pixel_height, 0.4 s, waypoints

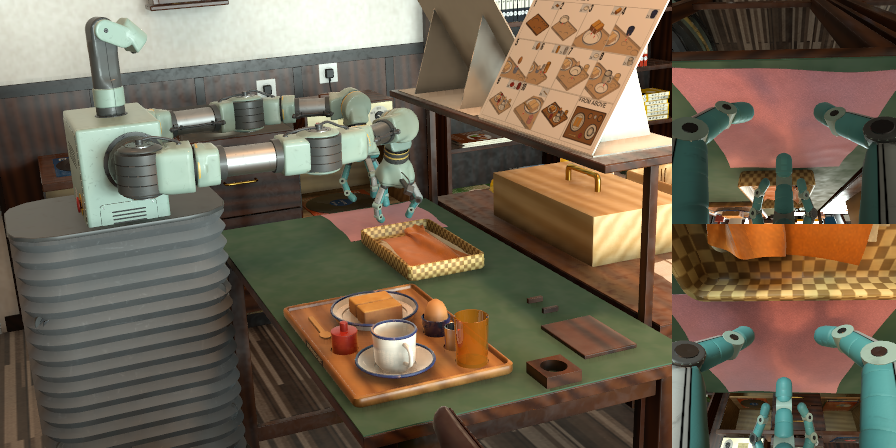R 98 650 2158, -8 95 30, -97 -14 18, 65, tips 0 -40 147, 35 20 146, -35 20 147. L 45 650 2323, 11 95 -30, 68 14 72, 65, tips 0 40 147, 35 -20 147, -35 -20 147. Base. Camera 702, -2 30 95, 100 6 0

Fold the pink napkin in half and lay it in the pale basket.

R391216034506499504500t500500500i500500500m500500500 L368199035493500499499t500500500i500500500m500500500 B500500500
